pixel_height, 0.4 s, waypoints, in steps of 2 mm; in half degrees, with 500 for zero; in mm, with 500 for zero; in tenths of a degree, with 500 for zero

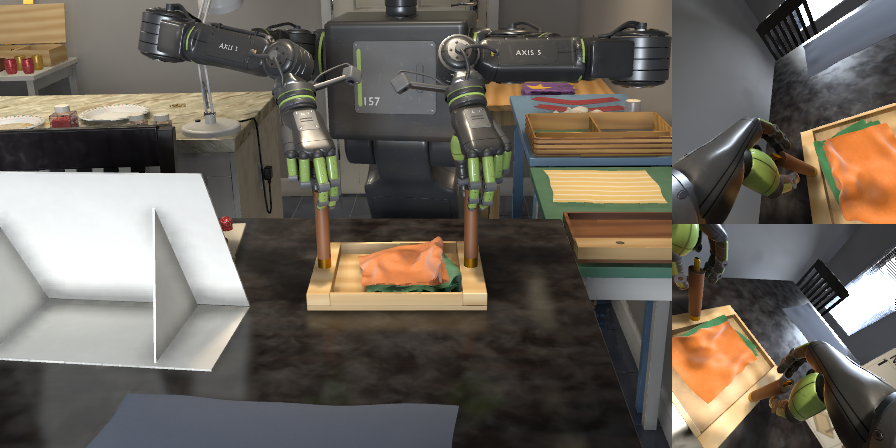R -42 419 1246, 1 100 0, 28 -1 -96, 36, tips 15 21 124, 24 72 125, 6 72 125, -10 40 66, -21 39 60. L 192 425 1228, -1 100 -1, -23 1 97, 35, tips 15 -22 125, 24 -72 125, 6 -72 125, -10 -40 66, -21 -39 60. Base. Camera 1482, -2 35 94, 100 4 0

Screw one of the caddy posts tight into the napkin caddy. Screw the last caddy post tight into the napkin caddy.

R320195531500494500499t501500500i500499500m500500499r500500500l500500500 L470196528500490498499t500500500i500500500m500499500r500500500l500500500 B500500500
